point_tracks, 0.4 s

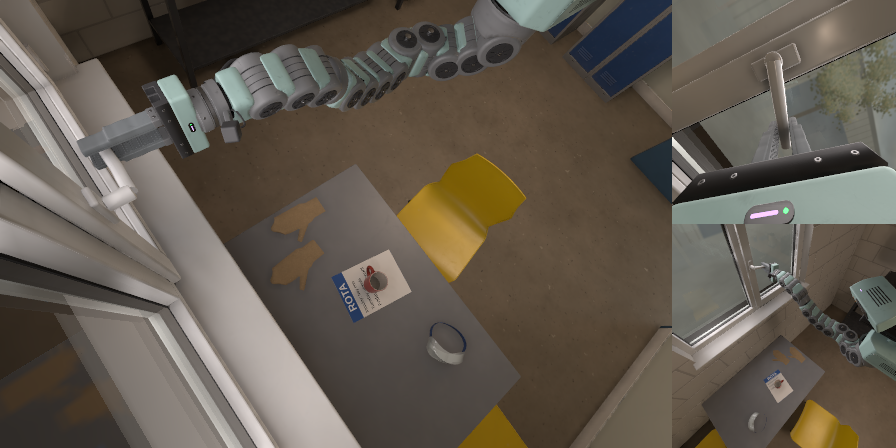R -333 -99 479, -83 48 -29, 6 -44 -90, 19. Base. Camera 2171, 19 -31 -93
0: (178.4, 118.1, 0.513)
1: (102.8, 160.2, 0.496)
2: (87.0, 142.7, 0.461)
base: (0.000, 0.000, 0.000)

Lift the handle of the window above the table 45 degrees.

0: (181.8, 106.9, 0.508)
1: (101.2, 144.5, 0.480)
2: (93.4, 135.0, 0.461)
base: (0.000, 0.000, 0.001)
